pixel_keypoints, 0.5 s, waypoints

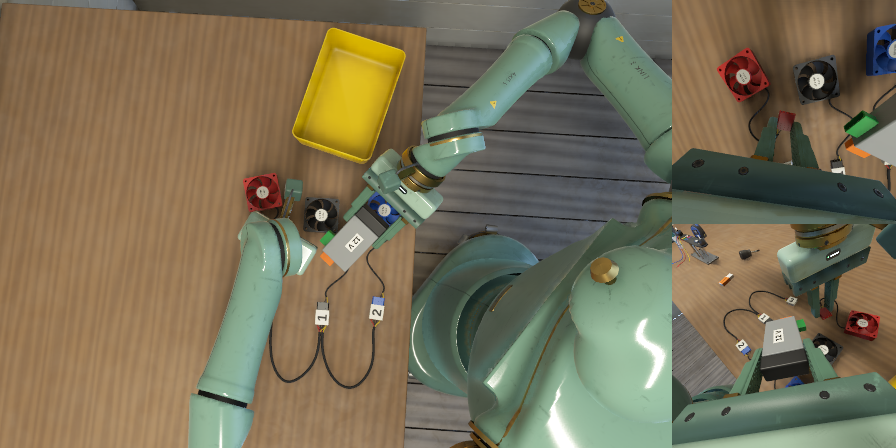R 47 5 930, -55 60 58, -72 -69 5, 52. L -88 23 984, -1 -5 100, 86 51 3, 20. Camera 1041, -1 -8 -100

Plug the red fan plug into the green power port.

R576429500543524500514482499 L442531491454520491447505490
